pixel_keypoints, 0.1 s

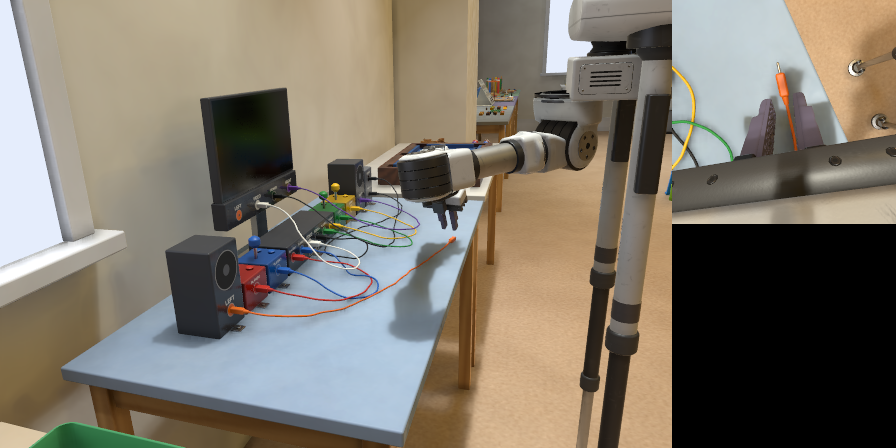R 316 2 1449, 29 75 60, 83 12 -54, 20. Base. Camera 500, -6 -96 -29

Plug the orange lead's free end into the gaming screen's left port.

R606455506606503506619506506 B500500500
